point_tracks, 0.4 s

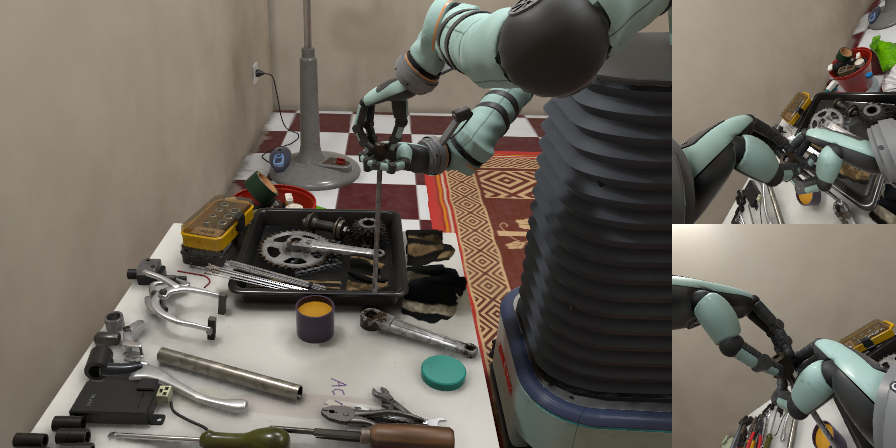R 57 -85 916, -44 42 -79, -90 -20 39, 0, tips 14 34 89, 17 41 91, 5 38 52. L 70 -122 926, 0 89 47, 90 20 -39, 13, tips 13 -26 104, 18 -51 105, 3 -53 105. Camera 969, 0 -89 -46
0: (400.7, 142.3, 1.011)
1: (378.4, 168.3, 0.912)
2: (366.3, 166.1, 0.920)
3: (0.014, 0.034, 0.089)
4: (0.017, 0.041, 0.091)
5: (0.005, 0.038, 0.052)
10: (383.7, 64.7, 0.871)
11: (391.0, 145.2, 0.920)
12: (370.9, 141.9, 0.933)
13: (0.013, -0.026, 0.104)
14: (0.018, -0.051, 0.105)
15: (0.003, -0.053, 0.105)

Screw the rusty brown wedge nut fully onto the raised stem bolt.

0: (400.4, 135.0, 0.999)
1: (377.9, 160.4, 0.900)
2: (365.4, 158.2, 0.908)
3: (0.015, 0.041, 0.086)
4: (0.018, 0.034, 0.086)
5: (0.005, 0.038, 0.053)
10: (383.5, 51.4, 0.857)
11: (386.9, 133.1, 0.909)
12: (374.7, 131.2, 0.917)
13: (0.013, -0.042, 0.099)
14: (0.017, -0.042, 0.102)
15: (0.004, -0.047, 0.103)
